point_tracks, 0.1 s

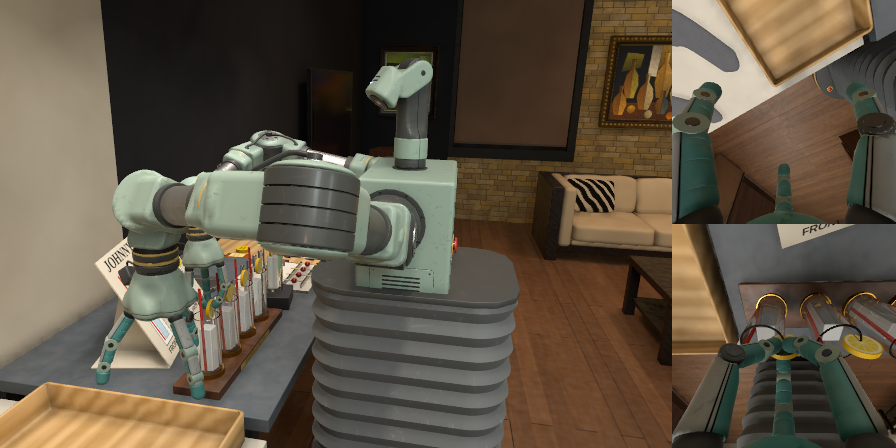R -286 174 1199, 6 97 24, 69 -22 70, 7, tips 0 -11 145, 8 2 146, -13 7 148. L -243 203 758, -1 96 26, 22 -25 94, 142, tips 0 82 147, 71 -41 147, -71 -41 147. Base. Camera 670, 1 -97 -26
0: (201.6, 249.4, 1.170)
1: (202.9, 302.2, 1.190)
2: (213.0, 298.5, 1.209)
3: (0.000, -0.011, 0.145)
4: (0.008, 0.002, 0.146)
5: (-0.013, 0.007, 0.148)
10: (157.8, 287.2, 0.726)
11: (191.5, 339.6, 0.834)
12: (131.0, 397.8, 0.682)
13: (0.000, 0.082, 0.147)
14: (0.071, -0.041, 0.147)
15: (-0.071, -0.041, 0.147)
base: (0.000, 0.000, 0.000)

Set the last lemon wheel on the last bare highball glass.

0: (201.5, 246.2, 1.168)
1: (201.4, 299.7, 1.185)
2: (214.5, 294.9, 1.209)
3: (0.000, -0.018, 0.145)
4: (0.015, 0.006, 0.146)
5: (-0.018, 0.009, 0.147)
10: (157.8, 287.2, 0.726)
11: (191.5, 339.7, 0.834)
12: (130.9, 397.8, 0.682)
